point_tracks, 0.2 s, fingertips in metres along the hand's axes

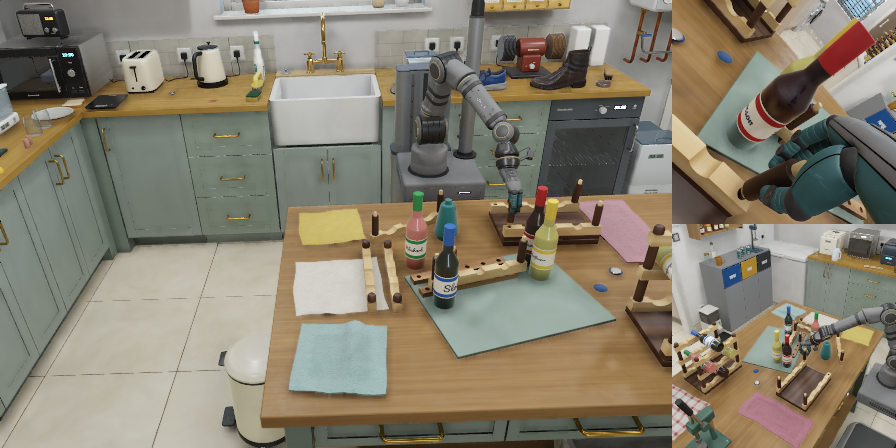R 507 -44 1580, 4 86 51, -1 51 -86, 14, tips 13 27 104, 20 53 105, 5 53 105. Base. Camera 908, -4 -86 -51
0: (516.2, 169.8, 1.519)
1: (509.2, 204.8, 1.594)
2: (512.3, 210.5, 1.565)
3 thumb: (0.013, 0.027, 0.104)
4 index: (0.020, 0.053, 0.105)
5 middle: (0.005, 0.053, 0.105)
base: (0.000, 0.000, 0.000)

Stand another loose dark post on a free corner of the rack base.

0: (516.6, 170.4, 1.521)
1: (510.0, 206.7, 1.590)
2: (511.8, 210.0, 1.572)
3 thumb: (0.014, 0.039, 0.100)
4 index: (0.019, 0.047, 0.103)
5 middle: (0.005, 0.047, 0.103)
